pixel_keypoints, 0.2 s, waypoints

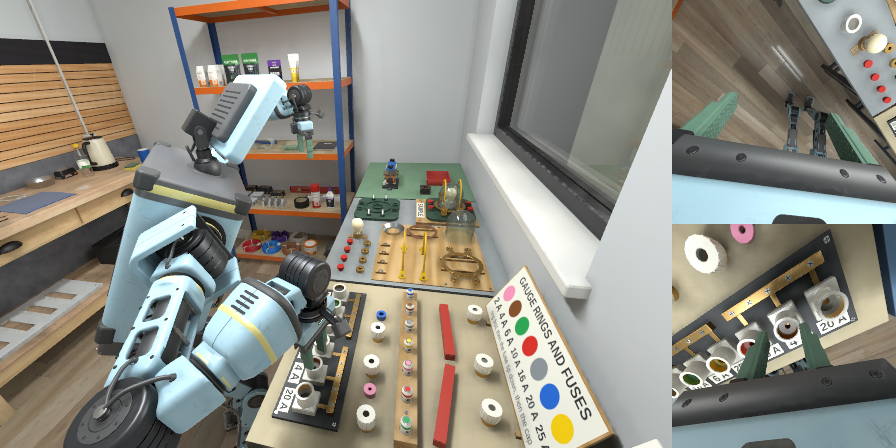R -44 273 635, 5 88 47, -50 43 -75, 38. L -120 -284 1197, 6 88 47, 37 42 -83, 110. Base. Camera 1461, -6 -88 -47

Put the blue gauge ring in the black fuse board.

R501592572510641564496667568 L466344500 B500500500
